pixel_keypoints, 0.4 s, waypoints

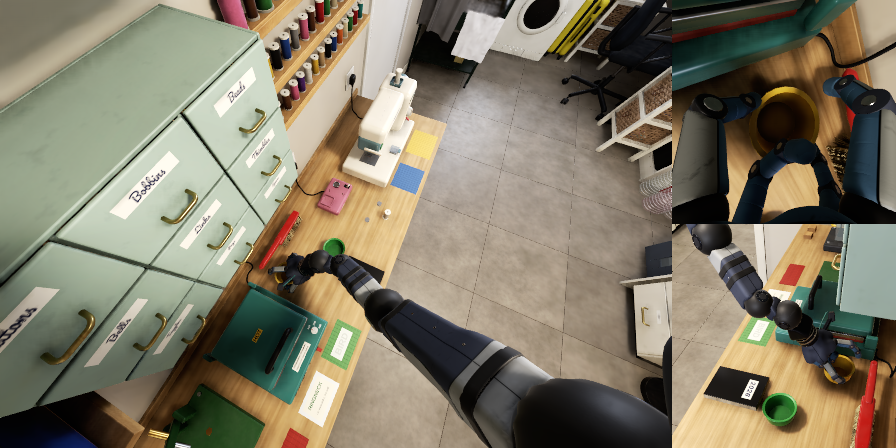R -188 196 874, -56 32 76, 1 -92 40, 79, tips 0 -45 147, 66 0 146, 0 50 147, 21 0 94. Base. Camera 929, 0 -40 -92

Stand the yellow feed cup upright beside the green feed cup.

R470570445453588461459556454t500509498i500500500m500493499r500500500 B500500500
